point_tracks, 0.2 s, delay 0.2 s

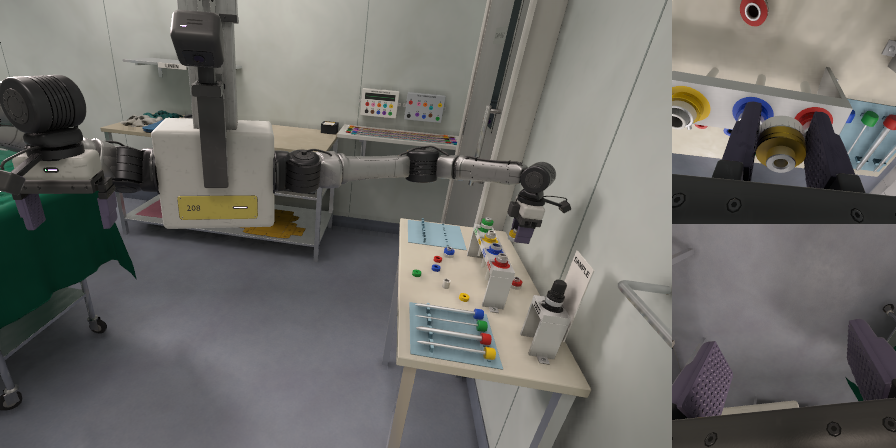R -413 -10 604, -7 90 43, -98 2 -20, 94. L 524 32 1095, -7 90 43, -16 42 -89, 37. Base. Camera 1464, 7 -90 -43
0: (53.0, 140.8, 0.552)
1: (111.6, 216.0, 0.615)
2: (30.4, 217.2, 0.593)
10: (531.4, 194.9, 1.043)
11: (522.1, 238.7, 1.069)
12: (516.7, 229.8, 1.120)
base: (0.000, 0.000, 0.000)

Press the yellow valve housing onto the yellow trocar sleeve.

0: (53.0, 140.8, 0.552)
1: (111.5, 216.1, 0.615)
2: (30.3, 217.2, 0.592)
10: (512.9, 183.4, 1.125)
11: (503.0, 221.8, 1.167)
12: (501.5, 219.1, 1.185)
